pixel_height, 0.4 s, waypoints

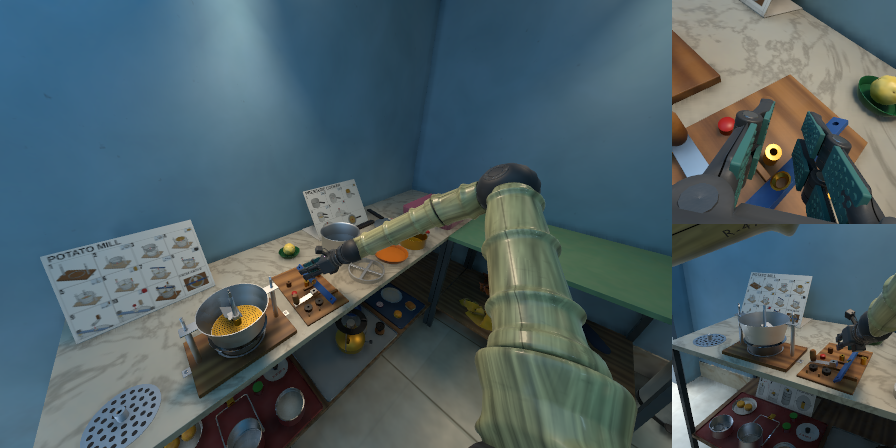R -118 585 742, -78 58 24, 29 0 96, 30. Camera 673, 0 44 90, 100 0 0

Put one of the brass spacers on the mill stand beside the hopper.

R305277049500500500500
